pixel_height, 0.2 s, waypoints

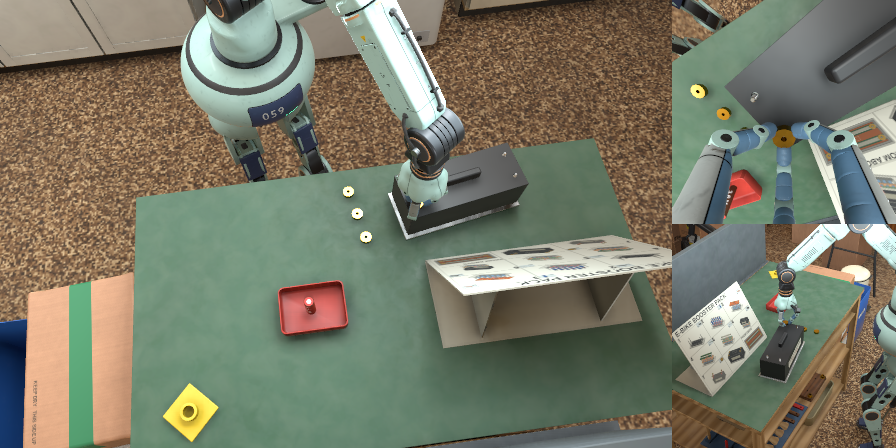R 138 977 463, 0 100 0, 66 0 -75, 19, tips 0 -18 146, 15 9 146, -15 9 146. Base. Camera 1097, -3 92 39, 100 3 0

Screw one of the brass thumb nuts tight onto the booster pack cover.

R416201120500558500485t500512495i487490493m510491494 B500500500
